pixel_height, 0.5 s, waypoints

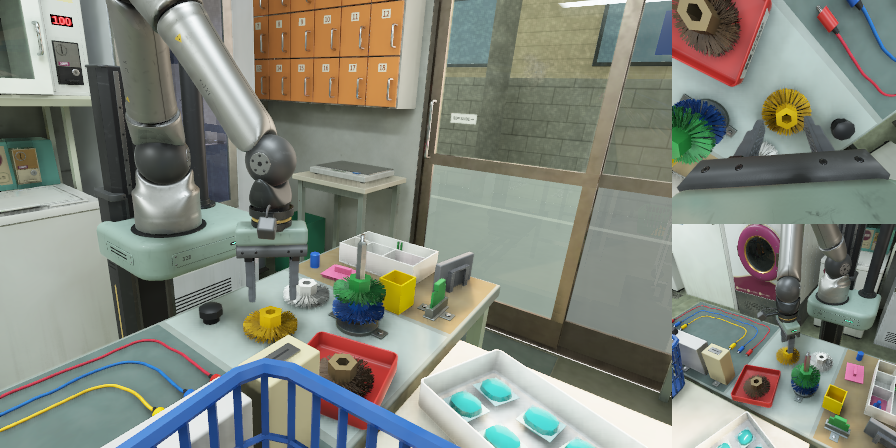R -94 323 604, 0 100 0, -99 0 -17, 56. Camera 399, 1 31 95, 100 -4 0

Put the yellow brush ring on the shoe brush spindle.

R270296063501503501500
